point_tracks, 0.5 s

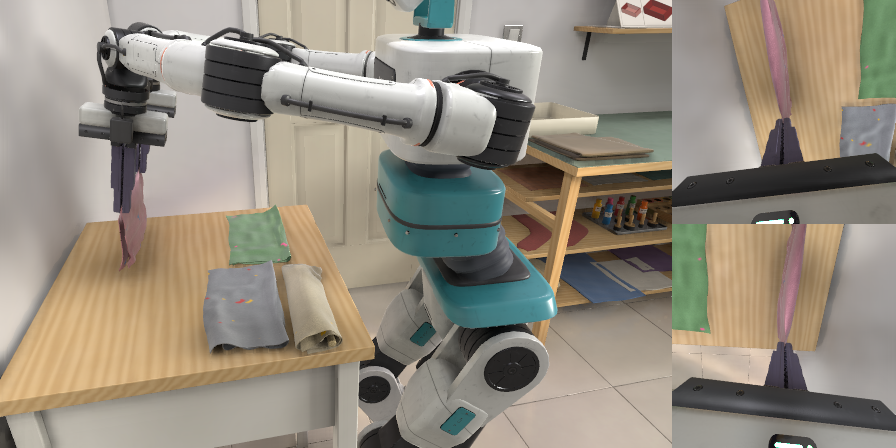R -423 -125 1058, -19 91 36, -96 -9 -27, 2. L -373 -34 857, -19 91 36, 96 9 28, 2. Base. Camera 1270, 0 -91 -41
0: (141.3, 109.4, 1.015)
1: (144.2, 165.5, 1.061)
2: (133.2, 164.2, 1.055)
10: (123.7, 136.3, 0.813)
11: (128.2, 204.0, 0.860)
12: (114.5, 202.7, 0.854)
base: (0.000, 0.000, 0.000)

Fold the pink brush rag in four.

0: (141.3, 109.4, 1.015)
1: (143.7, 165.4, 1.061)
2: (133.8, 164.3, 1.056)
10: (123.7, 136.3, 0.813)
11: (127.5, 203.9, 0.860)
12: (115.1, 202.8, 0.854)
